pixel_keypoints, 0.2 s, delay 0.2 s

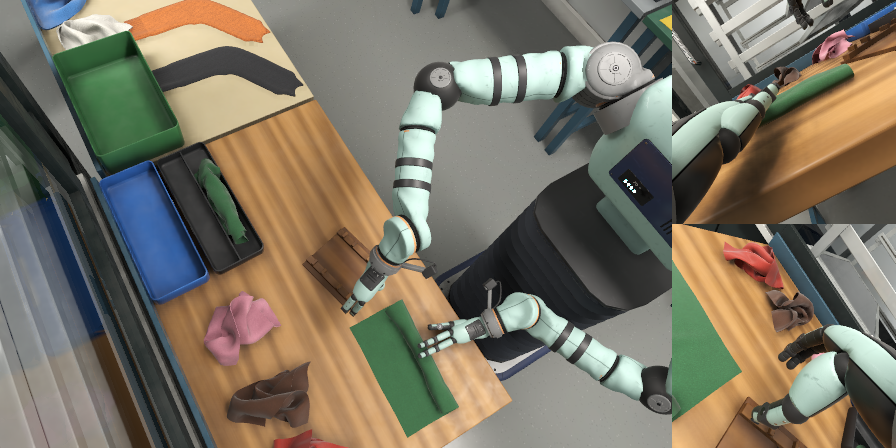R 57 157 1073, -8 40 91, -71 62 -33, 55, tips 12 6 105, 18 73 106, 4 73 105. L 231 256 1185, -60 29 75, 69 -28 67, 27, tips 48 -87 62, 22 -121 81, 5 -132 82. Base. Camera 1938, 8 -40 -91

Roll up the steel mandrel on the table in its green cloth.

R534586500539592501512631499t501500500i500500500m500500500 L633659500597663499587674503t500500500i500500500m498506507 B500500500
